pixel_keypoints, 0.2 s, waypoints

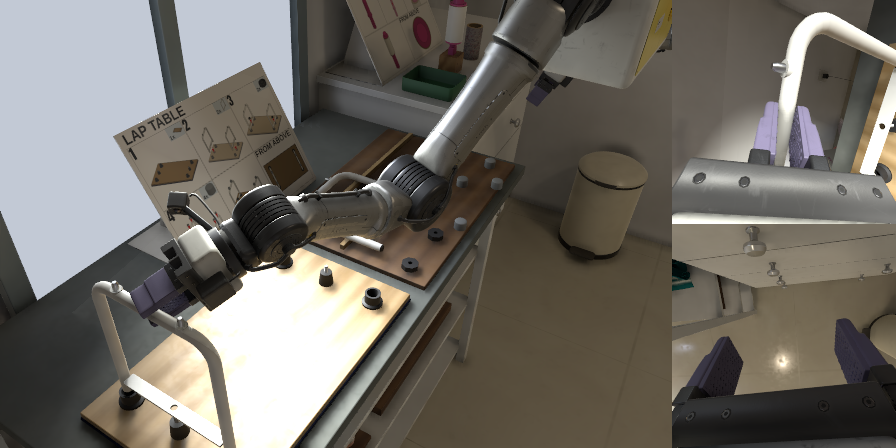R 564 -367 1622, -38 61 70, 46 -53 71, 94. L -222 97 697, -81 56 -15, 22 53 82, 15. Base. Camera 760, 1 -80 -60

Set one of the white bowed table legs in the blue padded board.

R728251500 L398539504320629495312619513 B500500500
